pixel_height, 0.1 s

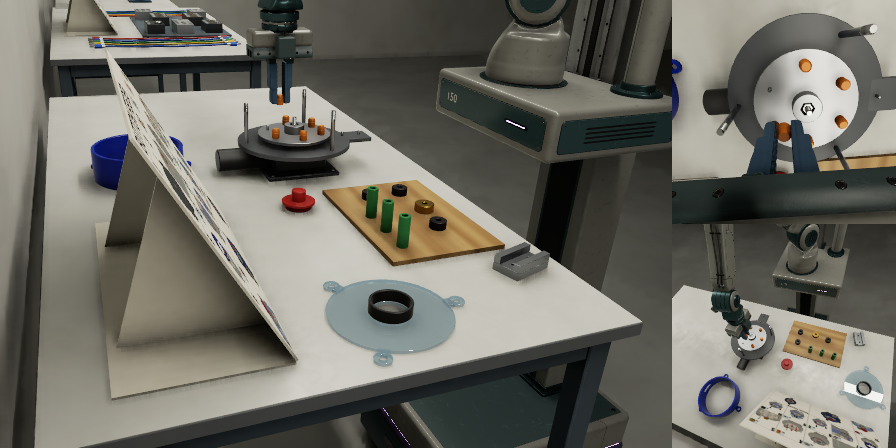R -92 290 1173, 1 100 0, 93 -1 37, 13. Base. Camera 431, 2 42 91, 100 -4 0

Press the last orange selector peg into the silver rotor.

R268106116500498501487 B500500500
